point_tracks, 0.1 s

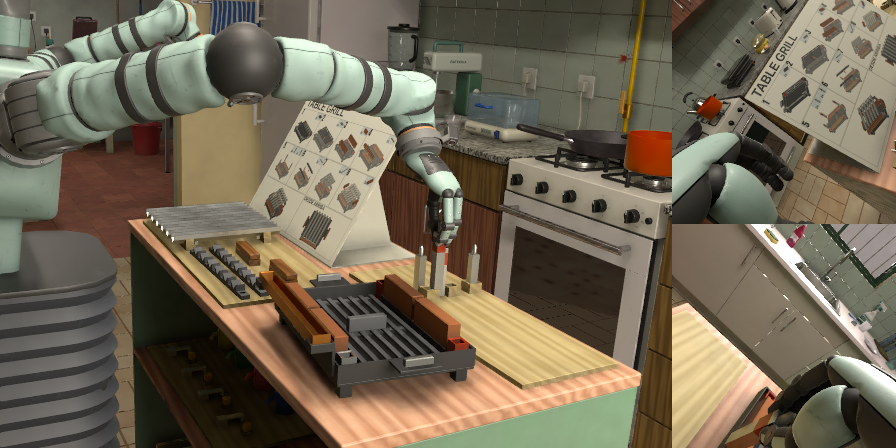R 143 16 1094, -4 97 25, 37 25 -89, 8, tips 13 29 104, 18 50 105, 4 50 105. L -265 -276 1788, -4 96 26, -100 -4 -3, 40, tips 13 -13 104, 18 -65 105, 3 -66 105. Base. Camera 1340, 4 -96 -27
0: (445.2, 148.8, 1.064)
1: (434.0, 232.3, 1.107)
2: (444.0, 237.6, 1.082)
3: (0.013, 0.029, 0.104)
4: (0.018, 0.050, 0.105)
5: (0.004, 0.050, 0.105)
10: (217.8, 46.0, 1.757)
11: (204.3, 99.9, 1.787)
12: (230.9, 100.9, 1.789)
13: (0.013, -0.013, 0.104)
14: (0.018, -0.065, 0.105)
15: (0.003, -0.066, 0.105)
base: (0.000, 0.000, 0.000)

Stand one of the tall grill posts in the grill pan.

0: (456.8, 149.4, 1.013)
1: (447.8, 238.2, 1.051)
2: (454.3, 242.1, 1.032)
3: (0.014, 0.041, 0.100)
4: (0.017, 0.041, 0.102)
5: (0.004, 0.045, 0.103)
10: (217.8, 46.0, 1.757)
11: (204.3, 99.9, 1.788)
12: (230.9, 100.9, 1.789)
